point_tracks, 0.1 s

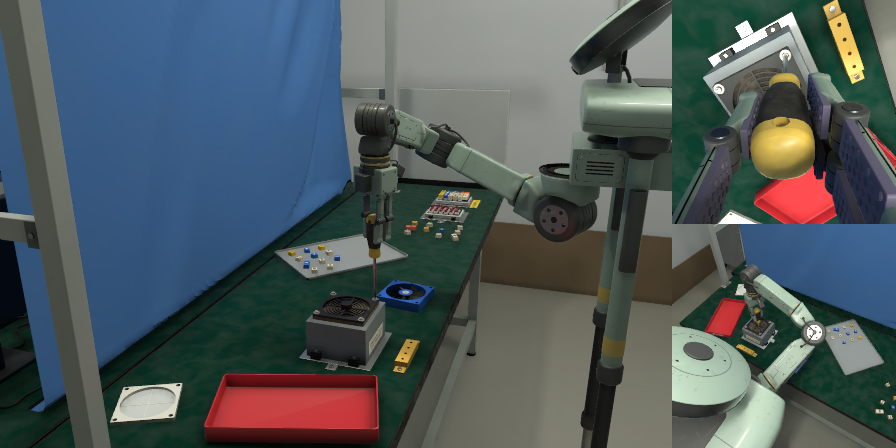R 86 17 1367, 2 95 31, 67 22 -71, 30. Base. Camera 712, -2 -95 -31
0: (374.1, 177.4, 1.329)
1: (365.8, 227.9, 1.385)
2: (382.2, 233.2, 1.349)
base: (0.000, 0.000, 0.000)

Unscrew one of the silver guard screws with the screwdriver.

0: (374.0, 178.3, 1.330)
1: (367.1, 229.3, 1.382)
2: (380.9, 233.5, 1.353)
